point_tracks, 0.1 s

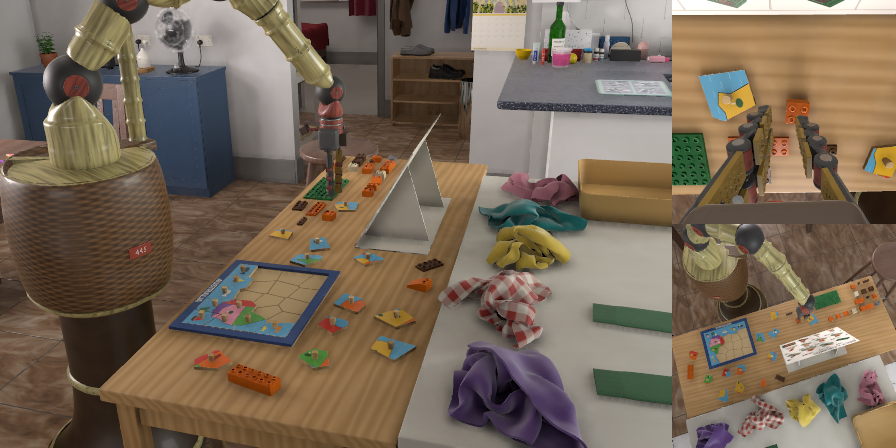R -10 -105 1919, 2 93 37, -26 36 -89, 25. Base. Camera 725, -3 -92 -38
0: (330.6, 145.8, 1.874)
1: (333.6, 184.1, 1.939)
2: (329.4, 189.0, 1.899)
base: (0.000, 0.000, 0.000)

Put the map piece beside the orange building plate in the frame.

0: (339.6, 146.7, 1.922)
1: (342.4, 183.7, 1.988)
2: (338.5, 188.7, 1.948)
